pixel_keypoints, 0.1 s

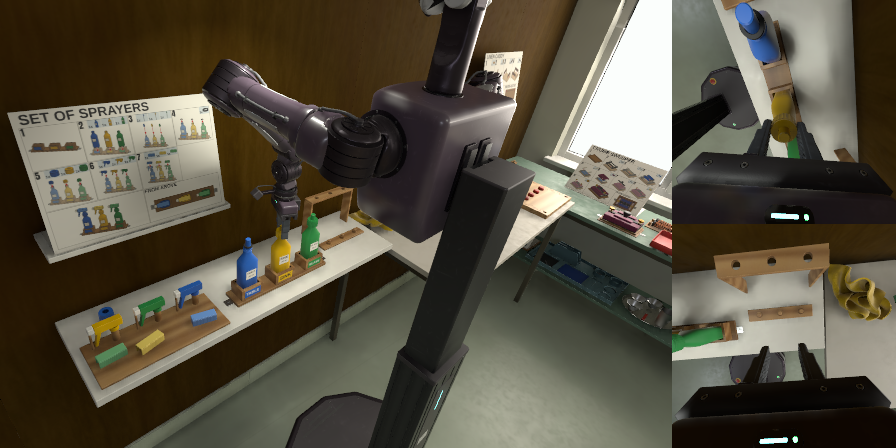R 106 -126 1424, -26 74 62, 71 -29 64, 40. L -164 22 1240, -13 83 54, -40 -54 74, 35. Base. Camera 1691, 13 -84 -53

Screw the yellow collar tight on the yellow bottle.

R540402500523448500534442500 L448458500442501504449519497 B500500500
